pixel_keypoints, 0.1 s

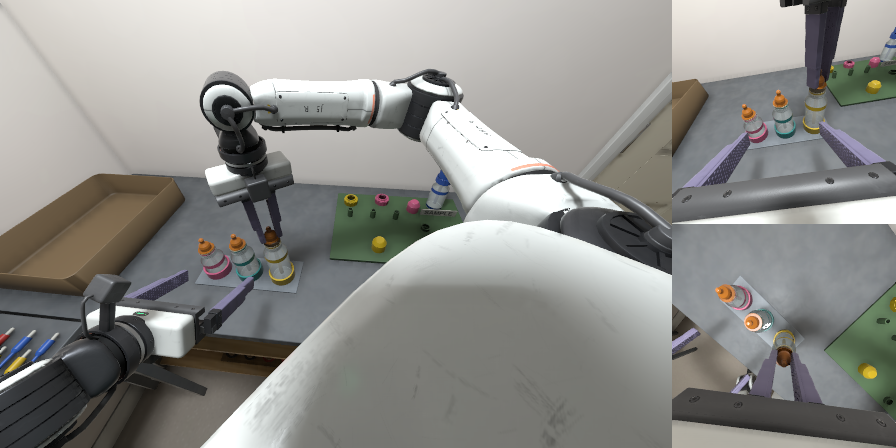R -143 20 481, 0 70 71, 87 -36 35, 25. L -240 113 443, 10 -18 98, 99 8 -8, 128. Base. Head -47 45. Camera 528, 0 -70 -71

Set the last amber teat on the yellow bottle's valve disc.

R420449514425521514442511509 L327636500 B500500500 E501500
